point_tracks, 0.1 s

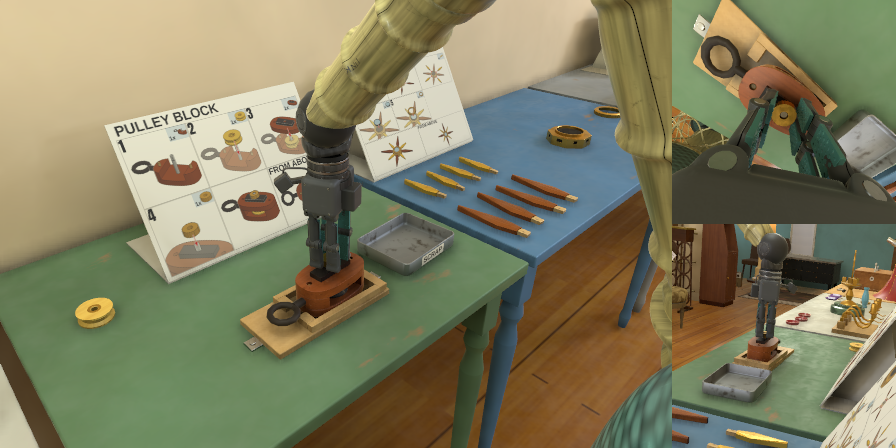R -10 48 857, 1 87 50, 41 -46 79, 28. Camera 569, -1 -87 -50
0: (327.6, 186.1, 0.798)
1: (322.9, 259.5, 0.839)
2: (335.1, 244.9, 0.876)

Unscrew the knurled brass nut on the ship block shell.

0: (327.5, 186.3, 0.798)
1: (327.0, 255.6, 0.849)
2: (331.3, 249.0, 0.866)
